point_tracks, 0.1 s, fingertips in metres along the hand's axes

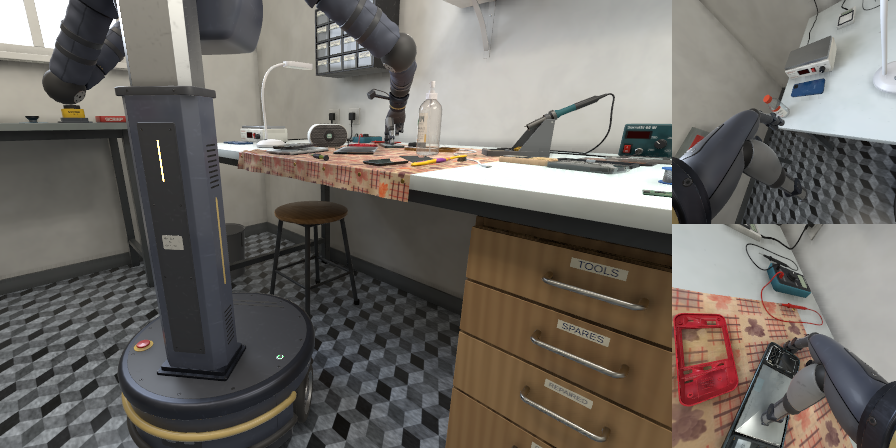R 216 -327 1358, 0 97 26, 3 -26 97, 96, tips 14 -12 123, 24 106 124, 6 107 125, -10 40 66, -21 39 60. L -569 -472 1199, 0 96 29, -12 29 -95, 96, tips 15 12 123, 23 -106 124, 6 -106 125, -10 -40 67, -21 -39 60. Base. Camera 856, 0 -96 -29
0: (390.4, 109.4, 1.327)
1: (391.0, 141.4, 1.301)
2: (387.3, 140.7, 1.414)
3 thumb: (0.014, -0.012, 0.123)
4 index: (0.024, 0.106, 0.124)
5 middle: (0.006, 0.107, 0.125)
6 ring: (-0.010, 0.040, 0.066)
7 little: (-0.021, 0.039, 0.060)
10: (169.0, 51.8, 1.165)
11: (163.9, 87.8, 1.144)
12: (182.8, 90.7, 1.254)
13 thumb: (0.015, 0.012, 0.123)
14 index: (0.023, -0.106, 0.124)
15 middle: (0.006, -0.106, 0.125)
16 ring: (-0.010, -0.040, 0.067)
17 little: (-0.021, -0.039, 0.060)
base: (0.000, 0.000, 0.000)

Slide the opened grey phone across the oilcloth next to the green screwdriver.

0: (391.2, 109.9, 1.317)
1: (390.9, 142.1, 1.291)
2: (389.1, 141.5, 1.403)
3 thumb: (0.016, -0.012, 0.123)
5 middle: (0.006, 0.106, 0.126)
10: (169.0, 51.8, 1.165)
11: (163.9, 87.8, 1.144)
12: (182.9, 90.7, 1.255)
